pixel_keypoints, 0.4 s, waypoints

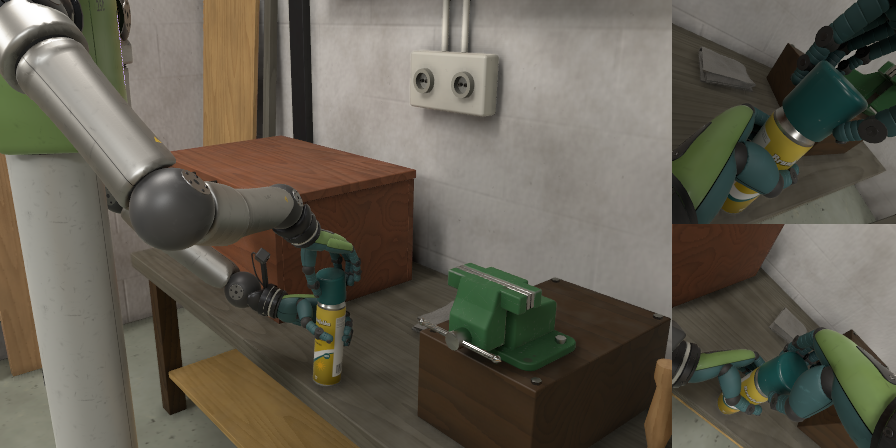R -17 113 1223, 8 92 38, 67 -33 67, 49, tips 15 22 124, 21 87 127, 3 86 126, -12 83 122, -28 85 109. L 3 209 1239, 52 55 -66, -84 17 -51, 23, tips 16 -26 122, 20 -64 124, 5 -62 124, -12 -71 121, -28 -77 109. Camera 693, -1 -95 -31

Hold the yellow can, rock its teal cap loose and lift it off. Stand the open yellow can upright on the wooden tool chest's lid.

R489494507481591503501579497t501534488i499488500m502476494r500500500 L470605500495667503507661497t501467488i500520494m499508496r500504499l501505500
